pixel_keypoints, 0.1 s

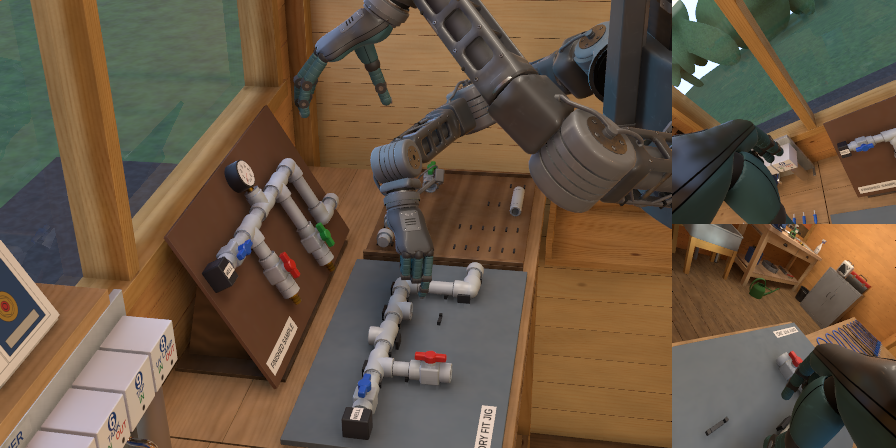R 147 106 1890, 1 89 47, 21 45 -87, 28, tips 15 17 125, 15 76 125, 7 44 74, -10 40 66. L 13 -176 1494, 5 88 47, 99 -9 6, 96, tips 15 12 123, 21 -106 124, 4 -106 125, -13 -107 122. Base. Camera 1107, -5 -88 -47

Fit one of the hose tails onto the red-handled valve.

R579476527571555524581571528t500500500i500500500m500500500r500500500 L504194500 B500500500
